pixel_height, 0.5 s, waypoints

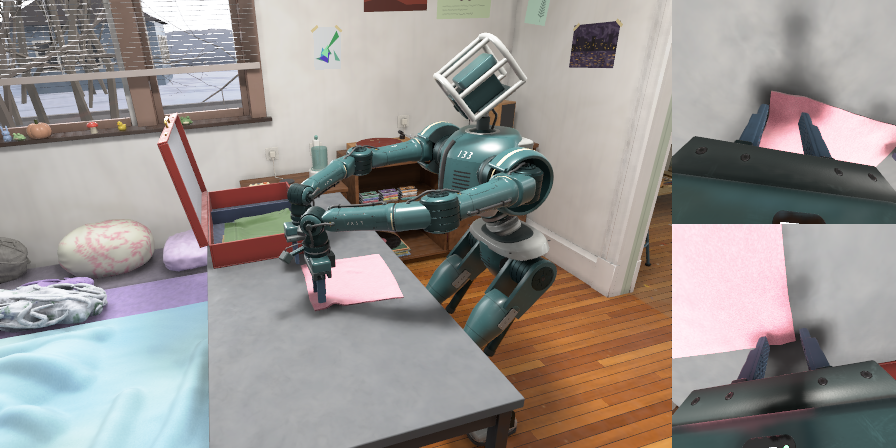R -123 627 1175, 0 100 1, -96 0 -28, 44. L -74 626 973, 0 100 0, -27 0 96, 44. Base. Camera 666, -2 40 92, 100 5 0

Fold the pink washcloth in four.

R307249065500502500503 L321283067500459499503 B500500500
